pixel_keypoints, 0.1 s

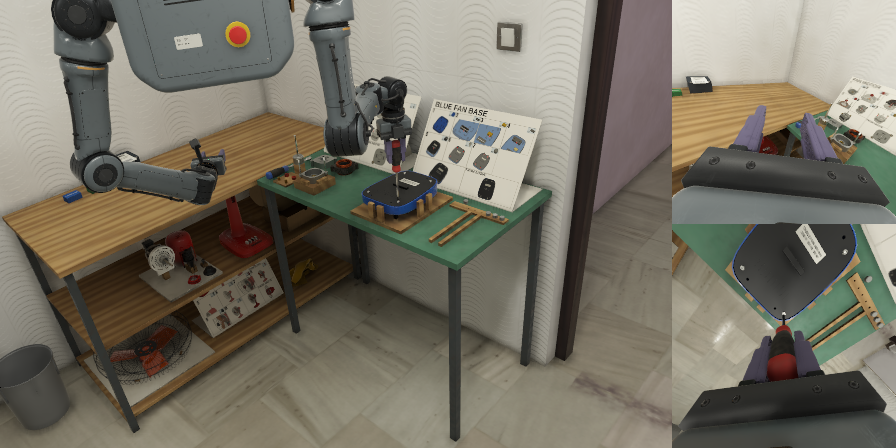R 181 -203 1680, 11 85 51, 97 -20 13, 30. L -389 -217 1756, -6 -45 89, 99 -13 0, 50. Base. Camera 933, -11 -86 -51

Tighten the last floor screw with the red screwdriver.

R556343500555400499561398501 L372417500 B500500500
